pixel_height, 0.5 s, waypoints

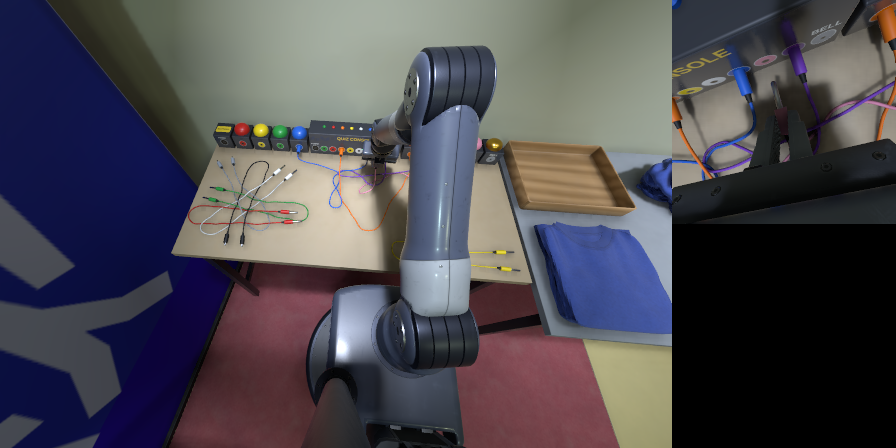R 145 681 606, 4 94 34, 99 1 -15, 12. Base. Head 5 62. Camera 729, 0 88 47, 100 0 0

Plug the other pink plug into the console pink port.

R375162038501492500488
